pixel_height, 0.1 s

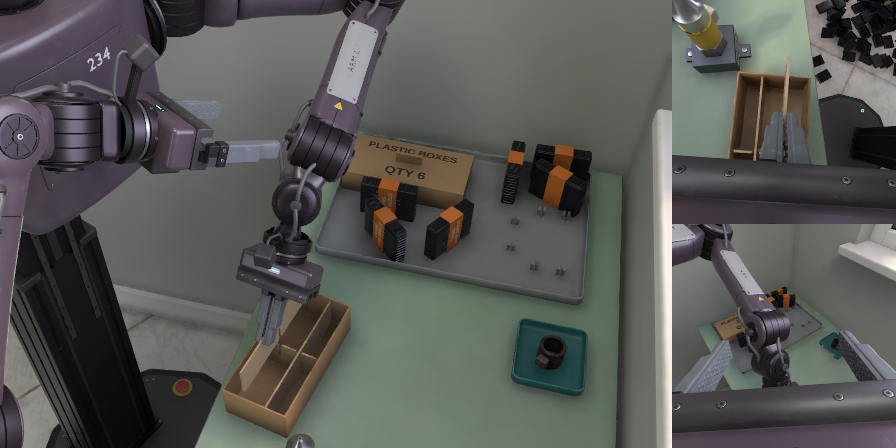R -114 574 713, 73 42 54, 63 -13 -76, 110. L -102 928 682, -23 84 -49, -90 0 43, 2. Base. Camera 1052, 0 72 70, 100 0 0

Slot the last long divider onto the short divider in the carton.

R237127478500500500500 L265335116500500500501 B500500500
